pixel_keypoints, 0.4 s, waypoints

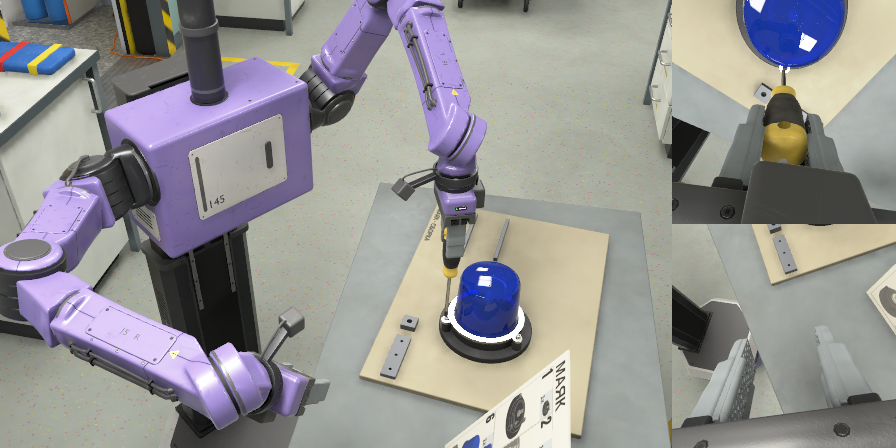R -46 216 1002, 38 17 91, 86 29 -41, 50. L 195 31 1230, 6 78 62, 8 61 -79, 32. Base. Camera 1864, -3 -79 -61

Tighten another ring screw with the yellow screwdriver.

R425736500 L617444502616535513611525492 B500500500
